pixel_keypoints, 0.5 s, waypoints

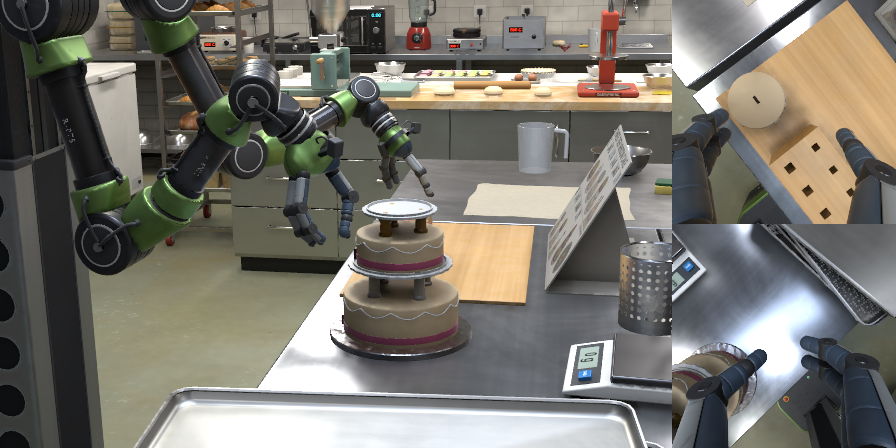R -10 11 1522, 23 97 -2, -79 18 -58, 36, tips 0 -27 145, 12 26 147, -12 26 146. L 171 -88 2367, 33 83 45, 57 20 -80, 117, tips 0 68 146, 12 -67 146, -12 -67 147. Base. Camera 656, -2 -97 -26

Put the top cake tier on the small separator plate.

R474393500508503501476514499t500500500i500500500m500500500 L556397530591467532556452528t500499500i500500500m500500500 B500500500
